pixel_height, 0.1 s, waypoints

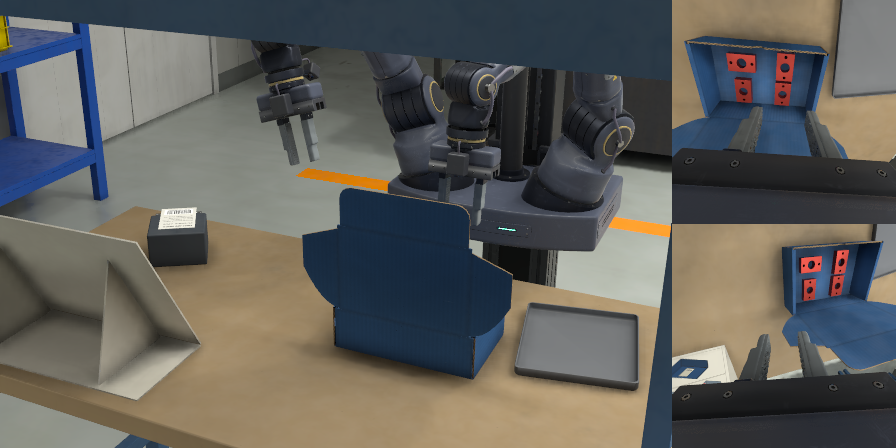R -65 547 1586, 21 94 -26, 87 -30 -39, 30. L 202 624 1491, -6 99 -13, 89 0 -45, 48. Base. Camera 860, -1 39 92, 100 1 0

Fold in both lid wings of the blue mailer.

R302144335500500502500 L459203257500500499500 B501501500
